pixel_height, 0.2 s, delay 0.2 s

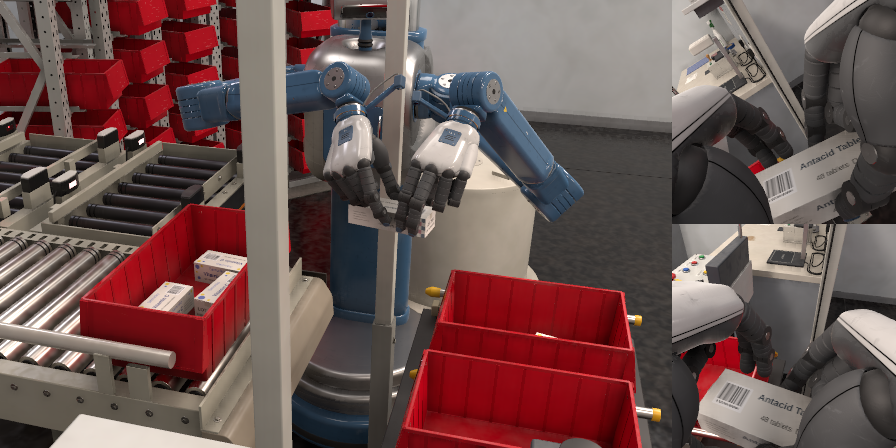R 112 578 1324, 48 86 -19, -37 1 -93, 34, tips 22 29 176, 22 105 178, 9 64 89, -14 61 79, -31 60 72. L 161 586 1301, -21 97 -10, 38 17 91, 88, tips 22 -12 177, 33 -121 178, 9 -121 178, -14 -57 94, -30 -56 85. Camera 926, 0 42 91, 100 -1 0

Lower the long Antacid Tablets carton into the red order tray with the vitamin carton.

R389208348500500500485t501510498i501490498m500500500r500500500l501500500 L415215343500500500501t500500500i500500500m500500500r499500500l500500499
